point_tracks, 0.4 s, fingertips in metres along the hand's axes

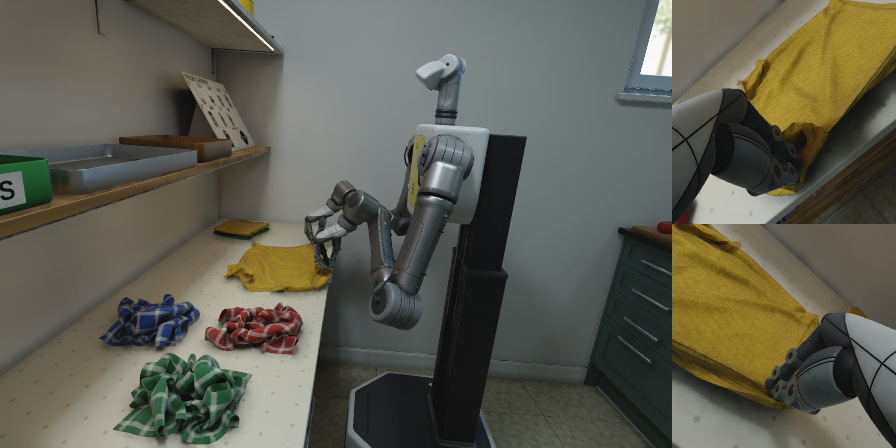R -88 66 1501, -10 96 26, -99 -8 -11, 0, tips 18 50 134, 27 55 136, 4 51 136, -12 52 132. L -28 130 1211, -1 96 27, 98 6 -17, 0, tips 17 -42 135, 26 -53 135, 7 -53 136, -12 -51 132. Base. Camera 1313, 7 -96 -26
0: (315.7, 210.6, 1.470)
1: (315.6, 239.7, 1.502)
2: (310.6, 239.3, 1.500)
3 thumb: (0.018, 0.050, 0.134)
4 index: (0.027, 0.055, 0.136)
5 middle: (0.004, 0.051, 0.136)
6 ring: (-0.012, 0.052, 0.132)
10: (326.7, 227.4, 1.179)
11: (329.4, 263.1, 1.210)
12: (323.4, 262.6, 1.213)
13 thumb: (0.017, -0.042, 0.135)
14 index: (0.026, -0.053, 0.135)
15 middle: (0.007, -0.053, 0.136)
16 ring: (-0.012, -0.051, 0.132)
base: (0.000, 0.000, 0.000)

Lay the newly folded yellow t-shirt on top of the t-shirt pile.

0: (315.2, 204.3, 1.465)
1: (315.1, 233.6, 1.497)
2: (310.1, 233.2, 1.495)
3 thumb: (0.023, 0.085, 0.114)
4 index: (0.019, 0.030, 0.123)
5 middle: (0.006, 0.039, 0.129)
10: (322.2, 214.9, 1.170)
11: (324.0, 251.2, 1.200)
12: (317.9, 250.6, 1.204)
13 thumb: (0.023, -0.084, 0.113)
14 index: (0.018, -0.031, 0.124)
15 middle: (0.005, -0.039, 0.128)
